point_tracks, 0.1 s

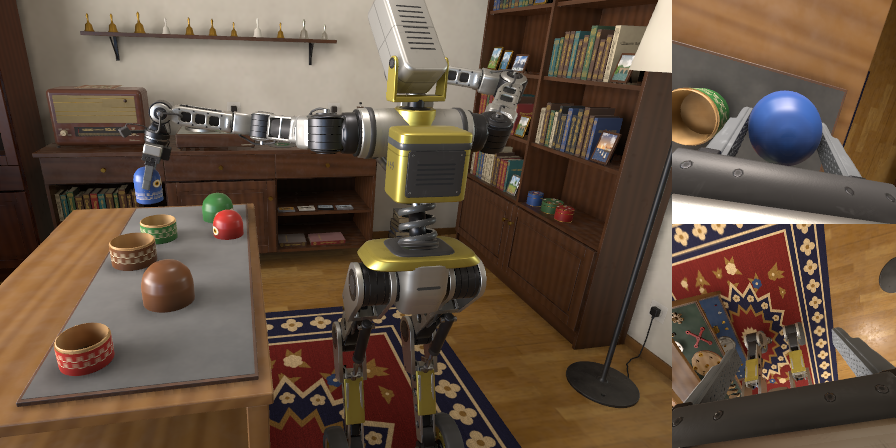R 255 -297 1509, -3 93 36, 98 -4 19, 110. L -553 -126 1329, -30 91 29, -24 -37 90, 73. Camera 519, 3 -93 -36
0: (414.5, 97.4, 1.465)
1: (392.5, 134.5, 1.497)
2: (429.4, 134.3, 1.521)
10: (154.7, 141.0, 1.294)
11: (149.5, 175.8, 1.371)
12: (145.2, 184.8, 1.288)

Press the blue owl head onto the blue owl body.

10: (151.4, 142.9, 1.247)
11: (144.8, 179.7, 1.316)
12: (142.2, 187.8, 1.243)
